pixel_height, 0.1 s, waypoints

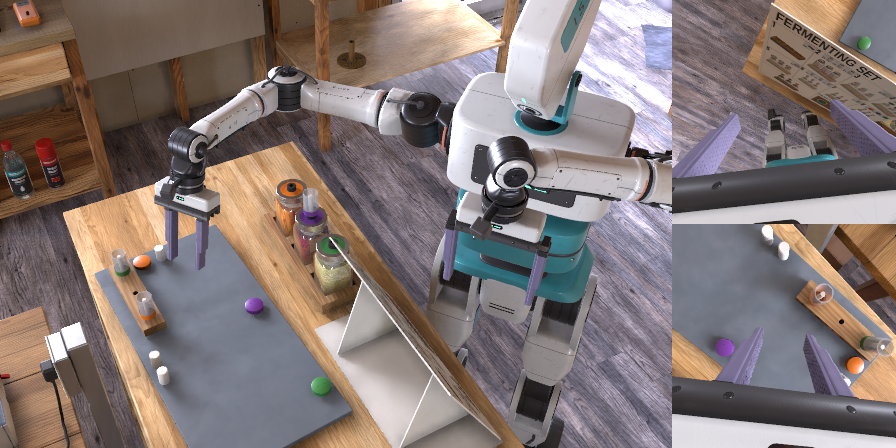R -325 1216 1172, -11 96 -25, -90 1 44, 58. L 247 999 901, 0 100 0, -91 0 41, 128. Base. Camera 1374, -1 69 72, 100 1 0

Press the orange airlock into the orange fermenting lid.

R148282127501510501500 L488282375500500500500
